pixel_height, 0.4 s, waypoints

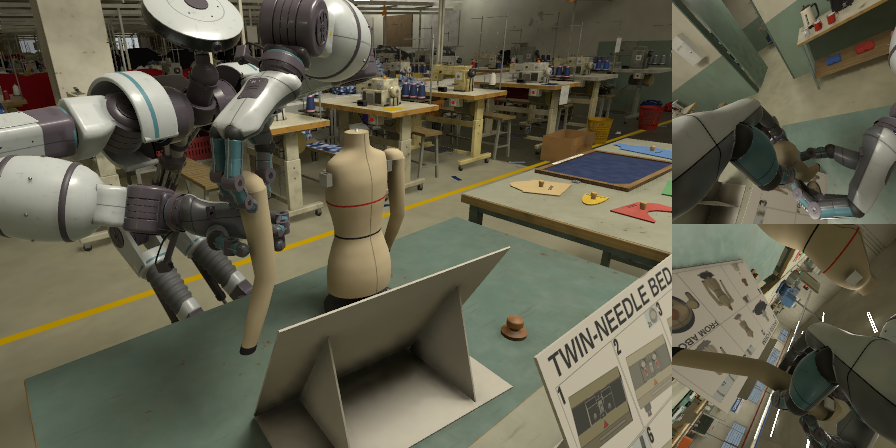R -126 286 636, 53 -3 -85, 85 0 53, 36, tips 22 27 153, 29 83 155, 6 84 155. L -129 203 627, 0 100 0, 45 -1 89, 33, tips 21 -30 153, 30 -85 155, 5 -81 154. Base. Camera 593, -1 38 93, 100 3 0

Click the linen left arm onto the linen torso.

R256240307500500500506t500496500i500504500m500505500 L251192390500501500485t503465489i499522493m501511496 B500500500
